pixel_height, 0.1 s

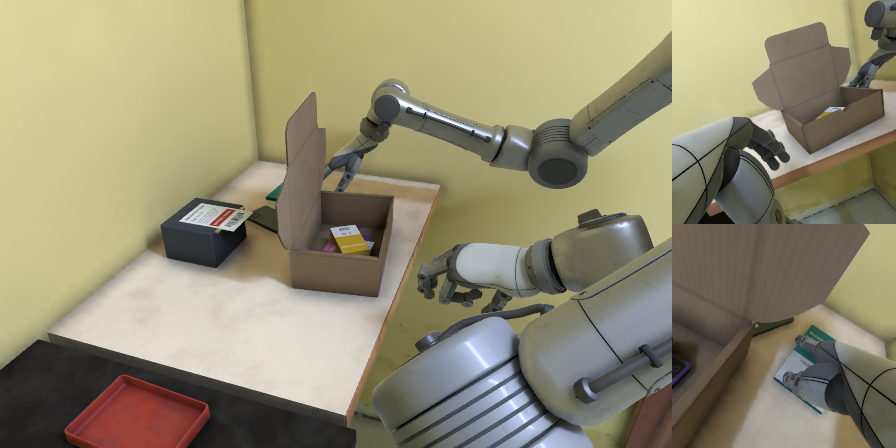R 30 523 1021, 14 97 -21, -95 19 23, 59, tips 26 88 116, 37 158 101, 6 170 105, -25 160 101. L 173 463 596, -14 91 38, 92 26 -28, 69, tips 12 -8 134, 26 -93 135, 6 -93 135, -11 -44 71. Base. Camera 544, -1 50 87, 100 1 0

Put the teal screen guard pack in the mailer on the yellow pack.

R336193025499492499501t500500500i500500500m500500500r500500500 L459296080500500500500t500501499i500500500m500500500r500500500 B500500500
